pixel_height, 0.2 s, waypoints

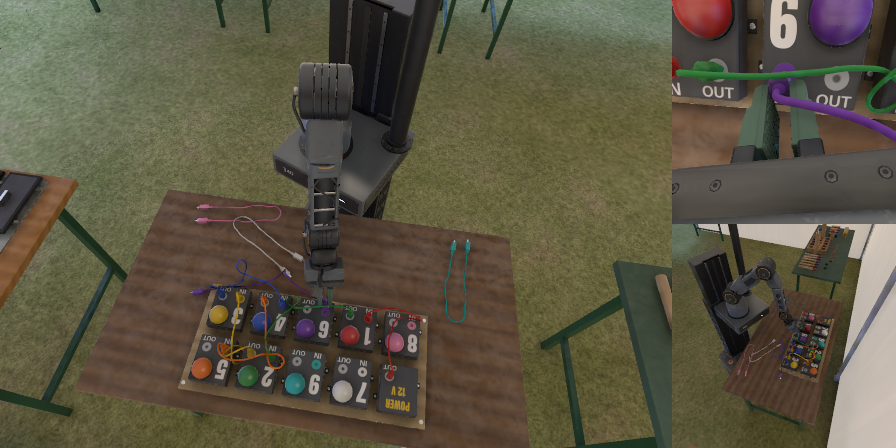R 4 969 390, 4 87 -49, -100 1 -7, 13. Base. Camera 1058, 3 84 53, 100 -3 0

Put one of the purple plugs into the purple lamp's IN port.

R323300077500500500487 B500500500
